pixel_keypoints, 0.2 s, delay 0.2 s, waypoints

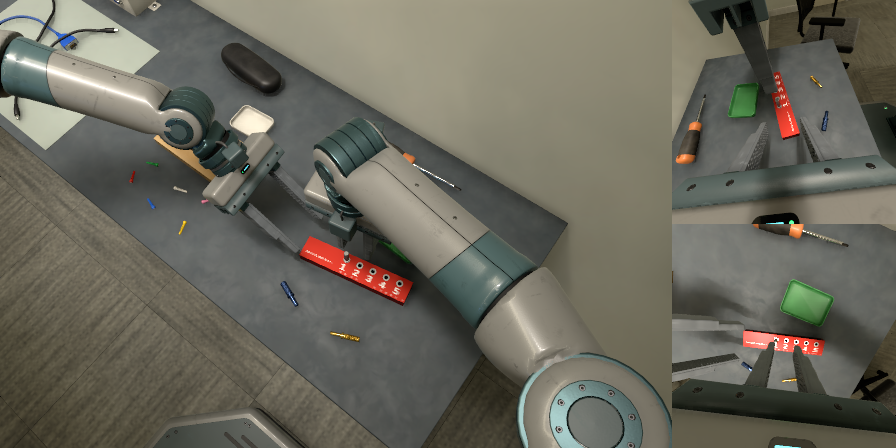R 33 33 794, 6 42 91, 88 40 -24, 34. L -56 8 839, 61 61 50, -56 78 -28, 60. Camera 838, -5 -42 -91

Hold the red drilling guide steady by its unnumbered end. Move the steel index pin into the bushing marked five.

R506482531494520526525540527 L418457522459549515481490521
